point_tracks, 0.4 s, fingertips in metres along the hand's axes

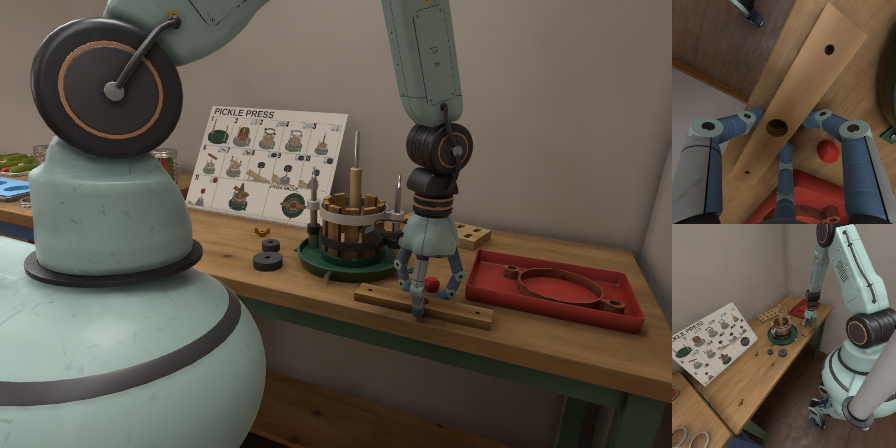R 143 123 730, -3 95 32, 39 -29 87, 46, tips 0 -34 147, 24 17 145, -24 17 145. Base. Camera 366, 2 -95 -32
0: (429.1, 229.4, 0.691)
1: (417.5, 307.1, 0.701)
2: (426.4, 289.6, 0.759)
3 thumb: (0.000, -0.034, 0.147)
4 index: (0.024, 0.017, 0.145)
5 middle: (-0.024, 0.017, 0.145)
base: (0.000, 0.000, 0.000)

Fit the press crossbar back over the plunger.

0: (430.3, 216.9, 0.684)
1: (419.8, 293.4, 0.701)
2: (426.5, 280.7, 0.745)
3 thumb: (0.000, -0.023, 0.144)
4 index: (0.018, 0.010, 0.142)
5 middle: (-0.017, 0.010, 0.142)
